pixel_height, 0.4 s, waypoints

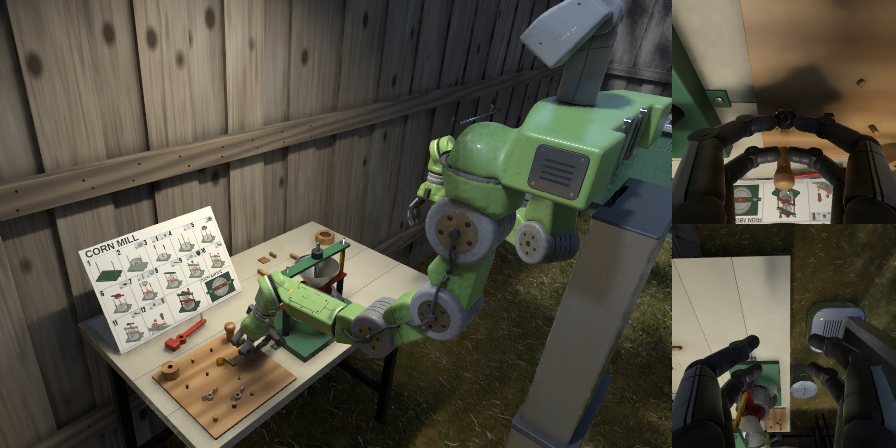R 340 681 1345, -9 99 -11, 76 0 -65, 53, tips 18 -35 146, 18 35 146, -18 35 146, -18 -35 146. L -172 905 985, -29 93 21, -65 -3 -76, 16, tips 19 17 132, 18 -15 131, -18 -11 129, -18 11 130. Base. Camera 932, 3 46 89, 100 -7 0

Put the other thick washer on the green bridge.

R424225252500500500501t500499500i500501500m500500500r500500500 L248331077499477492485t500498499i500504498m500500501r500499500 B500500500
